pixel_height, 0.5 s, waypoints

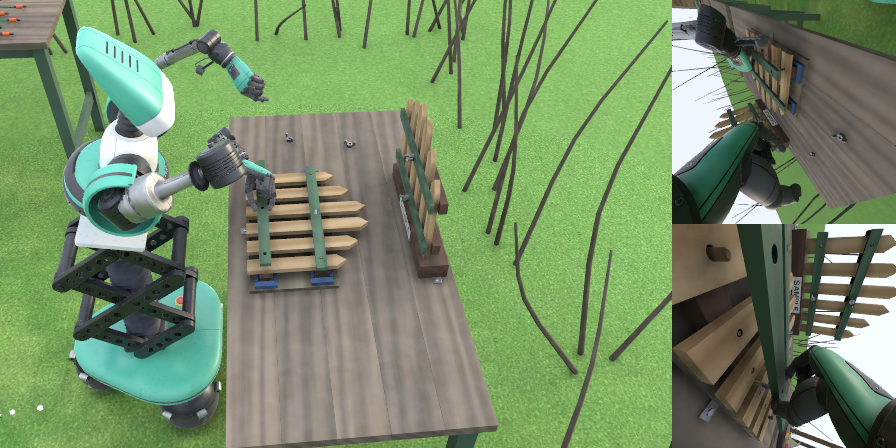R -178 1313 1389, 9 60 -79, 99 0 11, 14, tips 15 27 125, 16 66 126, 7 45 63, -10 43 56, -21 40 54. L -202 1207 1812, 76 57 32, -22 -25 94, 33, tips 15 -14 124, 15 -79 125, 7 -43 74, -10 -40 66, -21 -39 59. Base. Camera 1405, 2 70 71, 100 -2 0

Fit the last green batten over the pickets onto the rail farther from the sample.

R262210077498501500486t501516496i502484495m500500500r500500500l501500500 L262090198500500500499t500500500i500500500m500500500r500500500l500500501 B500500500
